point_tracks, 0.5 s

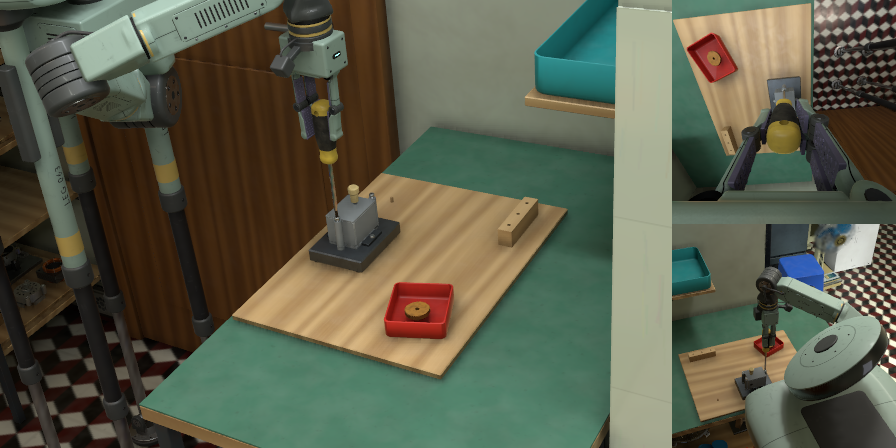R -19 -149 1685, 12 85 52, -79 -23 56, 31. Base. Camera 1008, -11 -85 -52
0: (312.5, 50.0, 1.623)
1: (336.0, 127.2, 1.670)
2: (309.4, 120.9, 1.699)
base: (0.000, 0.000, 0.000)

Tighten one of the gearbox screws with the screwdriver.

0: (311.6, 45.4, 1.618)
1: (327.0, 120.9, 1.675)
2: (316.7, 118.4, 1.687)
